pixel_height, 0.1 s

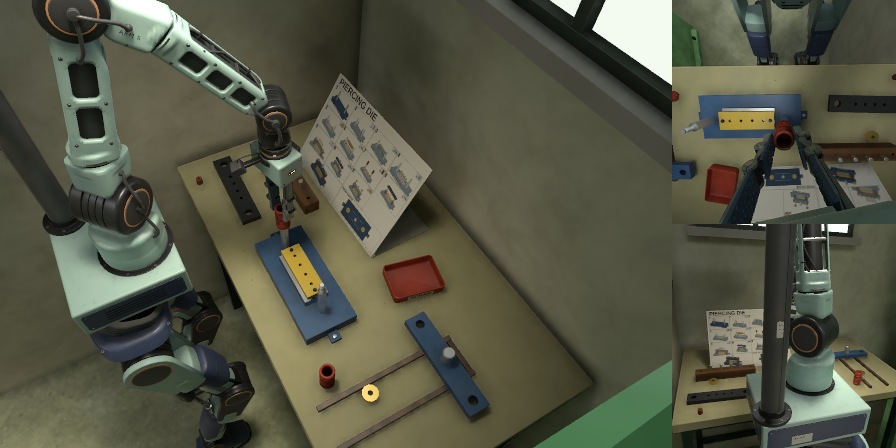R -107 903 721, 0 100 0, -68 0 73, 33. Base. Camera 1099, 1 80 60, 100 -2 0

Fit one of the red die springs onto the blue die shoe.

R281215165500500500468
